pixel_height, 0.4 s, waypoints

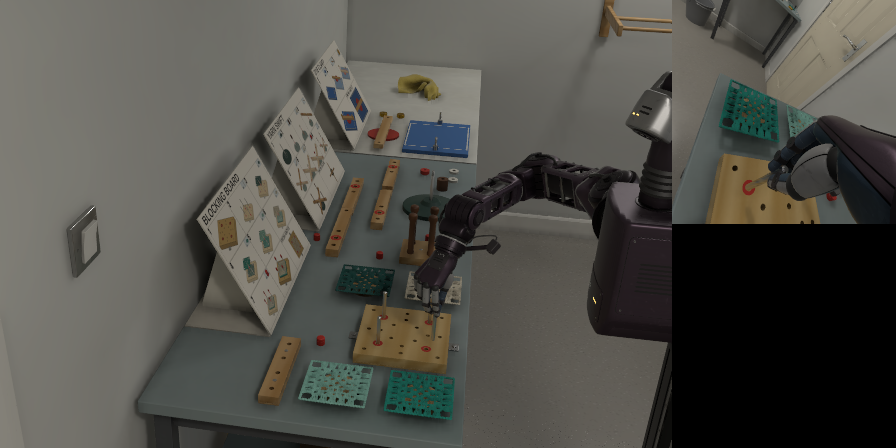R 223 872 1387, 0 100 0, -64 0 -77, 0, tips 13 32 105, 20 45 106, 6 43 106, -8 35 51, -18 34 46. Base. Camera 991, 1 44 90, 100 -3 0

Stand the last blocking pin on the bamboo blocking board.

R429316101t501506499i499496499m500497499r500500500l500500500 B500500500
